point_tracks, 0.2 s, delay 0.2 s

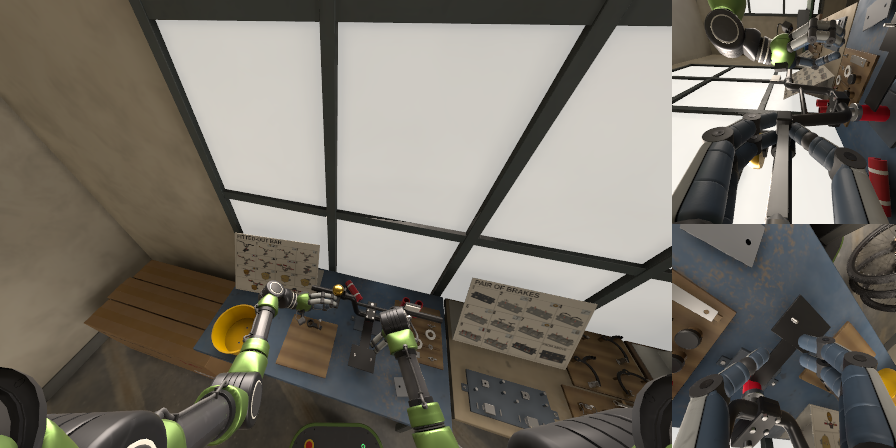R 168 447 834, -28 75 60, -81 14 -56, 32, tips 0 -25 145, 12 24 147, -12 24 147. L -8 300 850, 100 -1 -7, 6 68 73, 9, tips 0 13 145, 12 -14 145, -12 -12 146. Base. Camera 1820, 0 -72 -69
0: (394.4, 327.9, 0.762)
1: (385.0, 340.0, 0.849)
2: (375.2, 346.2, 0.819)
3: (0.000, -0.025, 0.145)
4: (0.012, 0.024, 0.147)
5: (-0.012, 0.024, 0.147)
10: (301.8, 301.6, 0.858)
11: (333.3, 303.6, 0.861)
12: (332.8, 300.3, 0.839)
13: (0.000, 0.013, 0.145)
14: (0.012, -0.014, 0.145)
15: (-0.012, -0.012, 0.146)
base: (0.000, 0.000, 0.000)

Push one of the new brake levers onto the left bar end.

0: (394.3, 327.9, 0.762)
1: (384.9, 340.0, 0.849)
2: (375.0, 346.2, 0.819)
5: (-0.012, 0.025, 0.147)
10: (304.2, 302.1, 0.851)
11: (335.8, 303.6, 0.855)
12: (335.7, 301.2, 0.841)
13: (0.000, 0.002, 0.142)
14: (0.012, -0.003, 0.141)
15: (-0.012, 0.001, 0.141)
